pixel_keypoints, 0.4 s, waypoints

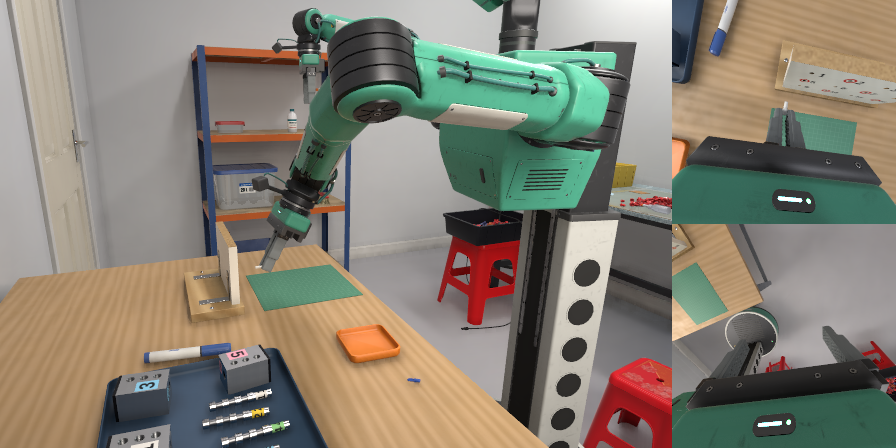R -79 -369 1303, 0 97 26, -17 -26 95, 110. L -139 80 888, -44 90 6, -38 -25 89, 6. Base. Camera 406, 1 -96 -26

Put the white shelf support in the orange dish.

R472249499475313500470314500 L508484379486575389489581392 B500500500
